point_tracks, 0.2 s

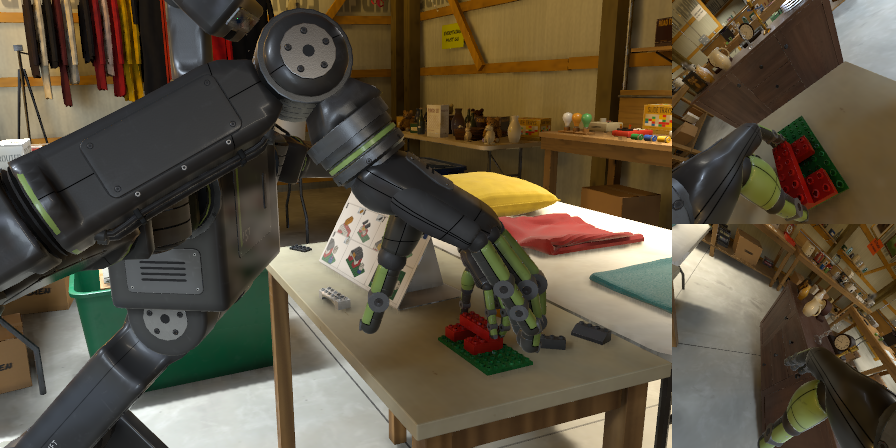R 85 76 469, 3 97 23, 99 1 -17, 96, tips 15 -12 123, 21 106 124, 4 106 125, -13 107 122, -28 104 102. L 272 183 1134, 0 98 21, -38 -19 90, 91, tips 15 7 124, 24 -99 126, 6 -98 125, -11 -43 56, -22 -42 51. Base. Camera 496, -3 -97 -23
0: (446.7, 167.8, 0.441)
1: (370.5, 318.0, 0.479)
2: (522.0, 323.7, 0.459)
3: (0.015, -0.012, 0.123)
4: (0.021, 0.106, 0.124)
5: (0.004, 0.106, 0.125)
6: (-0.013, 0.107, 0.122)
7: (-0.028, 0.104, 0.102)
10: (482.8, 258.4, 1.108)
11: (462.7, 310.4, 1.184)
12: (498.0, 330.3, 1.084)
13: (0.015, 0.007, 0.124)
14: (0.024, -0.099, 0.126)
15: (0.006, -0.098, 0.125)
16: (-0.011, -0.043, 0.056)
17: (-0.022, -0.042, 0.051)
base: (0.000, 0.000, 0.000)

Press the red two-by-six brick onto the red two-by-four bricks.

0: (447.5, 167.7, 0.441)
1: (371.2, 317.8, 0.479)
2: (522.6, 323.7, 0.459)
10: (481.5, 267.0, 1.113)
11: (463.3, 319.3, 1.181)
12: (493.3, 337.4, 1.095)
13: (0.017, -0.033, 0.124)
14: (0.023, -0.085, 0.129)
15: (0.006, -0.080, 0.124)
16: (-0.011, -0.043, 0.055)
17: (-0.021, -0.041, 0.052)
